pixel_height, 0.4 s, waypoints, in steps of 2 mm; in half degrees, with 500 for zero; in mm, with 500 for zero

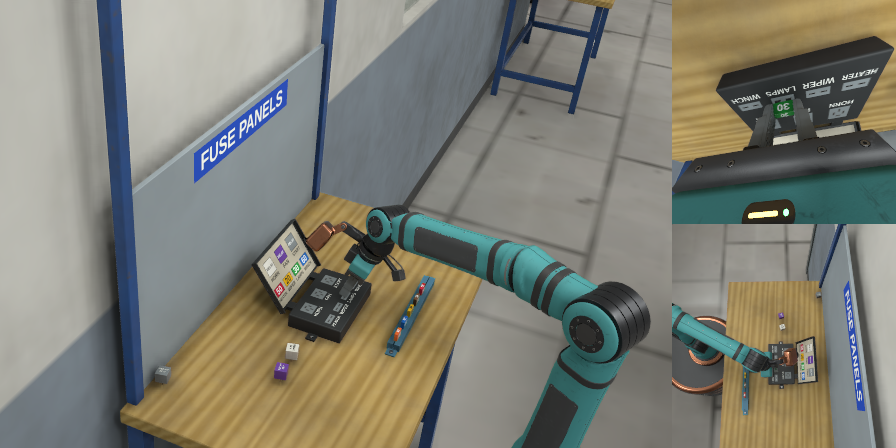R 133 1185 1537, -33 93 14, -38 0 -93, 26. Camera 2108, 5 55 84, 100 -9 0

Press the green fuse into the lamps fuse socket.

R346291455500500500474
